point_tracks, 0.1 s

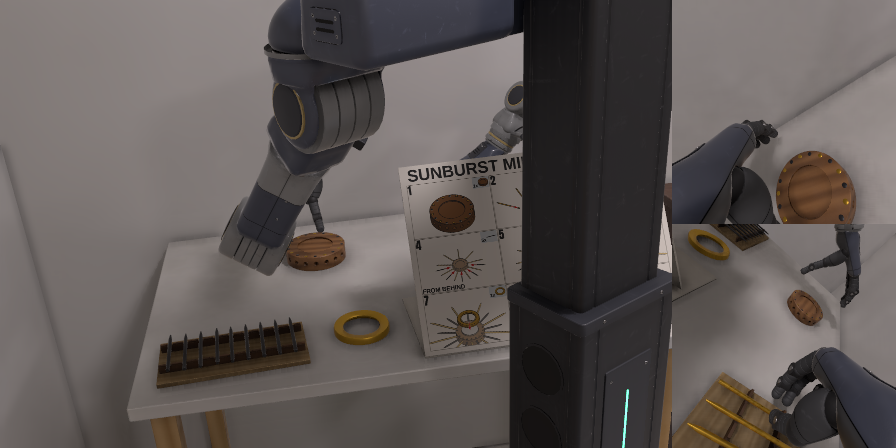R 278 -28 1533, 9 91 40, -99 12 -5, 10, tips 15 34 124, 24 59 125, 6 59 125, -10 40 66, -22 39 60. L -46 -15 1504, 9 91 40, 23 38 -90, 96, tips 15 26 115, 21 -120 115, 4 -120 116, -13 -121 112, -28 -117 92. Base. Camera 1479, -9 -91 -40
0: (471.8, 152.6, 1.485)
1: (479.9, 208.1, 1.534)
2: (465.4, 209.8, 1.532)
3: (0.015, 0.034, 0.124)
4: (0.024, 0.059, 0.125)
5: (0.006, 0.059, 0.125)
6: (-0.010, 0.040, 0.066)
7: (-0.022, 0.039, 0.060)
10: (305.6, 158.1, 1.456)
11: (317.9, 226.4, 1.452)
12: (306.2, 204.9, 1.557)
13: (0.015, 0.026, 0.115)
14: (0.021, -0.120, 0.115)
15: (0.004, -0.120, 0.116)
16: (-0.013, -0.121, 0.112)
17: (-0.028, -0.117, 0.092)
base: (0.000, 0.000, 0.000)

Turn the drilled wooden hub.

0: (471.4, 161.6, 1.490)
1: (479.5, 216.6, 1.539)
2: (465.1, 218.3, 1.538)
3: (0.015, 0.035, 0.125)
4: (0.024, 0.060, 0.126)
6: (-0.010, 0.040, 0.065)
7: (-0.021, 0.038, 0.060)
10: (305.5, 158.3, 1.456)
11: (317.9, 226.5, 1.452)
12: (306.2, 205.0, 1.556)
13: (0.015, 0.026, 0.114)
16: (-0.013, -0.122, 0.113)
17: (-0.028, -0.118, 0.092)
